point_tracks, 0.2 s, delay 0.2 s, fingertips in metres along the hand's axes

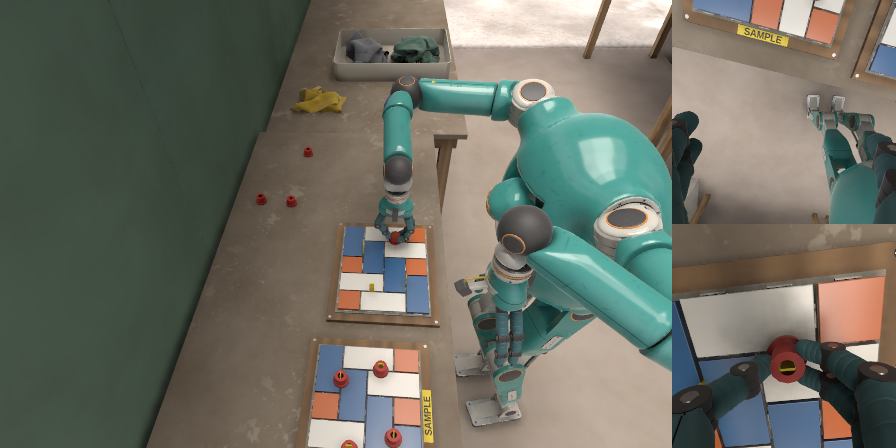R 163 30 1264, 6 68 73, 99 7 -14, 15, tips 0 -16 145, 12 17 146, -12 16 146. L 277 171 802, 5 69 72, -9 -71 69, 126, tips 0 75 145, 12 -74 147, -12 -74 147. Base. Camera 995, -5 -69 -72
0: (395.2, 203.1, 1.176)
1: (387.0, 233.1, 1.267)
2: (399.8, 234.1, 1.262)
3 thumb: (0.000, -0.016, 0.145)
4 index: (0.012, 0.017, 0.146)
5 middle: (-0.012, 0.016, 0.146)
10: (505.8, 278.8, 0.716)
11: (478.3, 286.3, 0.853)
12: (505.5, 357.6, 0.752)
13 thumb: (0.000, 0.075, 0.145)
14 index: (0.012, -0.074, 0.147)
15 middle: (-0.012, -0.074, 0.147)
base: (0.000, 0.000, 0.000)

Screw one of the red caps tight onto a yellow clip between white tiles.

0: (395.2, 203.0, 1.178)
1: (390.8, 231.6, 1.271)
2: (396.3, 235.5, 1.260)
3 thumb: (0.000, 0.002, 0.137)
4 index: (0.012, 0.002, 0.140)
5 middle: (-0.012, 0.002, 0.141)
10: (505.7, 278.8, 0.716)
11: (478.2, 286.3, 0.853)
12: (505.5, 357.6, 0.752)
